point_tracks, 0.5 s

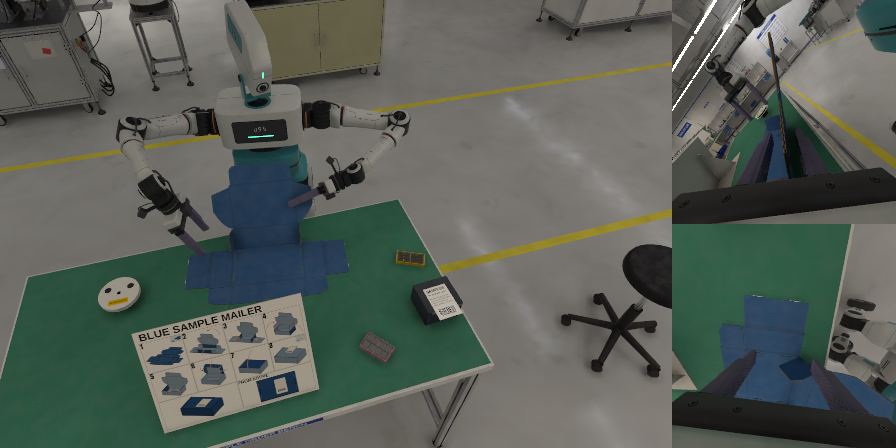R -449 52 1421, 36 62 70, -11 -72 69, 100. L -162 -76 1545, -91 42 -1, -7 -12 99, 40. Base. Camera 1182, -1 -69 -72
0: (179.9, 215.9, 1.337)
1: (199.7, 252.1, 1.380)
2: (203.6, 225.5, 1.463)
10: (320.4, 188.5, 1.547)
11: (290.9, 201.6, 1.575)
12: (290.3, 202.8, 1.516)
base: (0.000, 0.000, 0.000)

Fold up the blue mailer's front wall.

0: (179.9, 215.9, 1.337)
1: (199.8, 252.1, 1.380)
2: (203.7, 225.5, 1.463)
10: (341.7, 178.9, 1.548)
11: (311.8, 192.2, 1.578)
12: (312.2, 193.2, 1.515)
